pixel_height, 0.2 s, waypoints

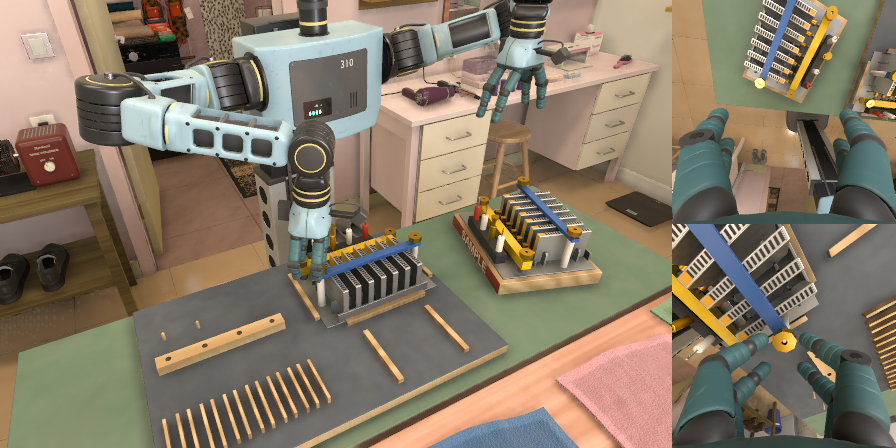R -61 492 607, -8 100 1, -12 0 -99, 31, tips 19 -23 131, 19 24 131, -19 23 131, -19 -23 131. L 342 315 875, 0 100 0, -85 0 -53, 112, tips 19 66 131, 19 -66 131, -19 -66 131, -19 66 131. Base. Camera 607, -2 56 83, 100 3 0

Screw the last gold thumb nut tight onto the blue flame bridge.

R309267115500433500499t500500500i500500500m500500500r500500500 L511106292500500500500 B500500500
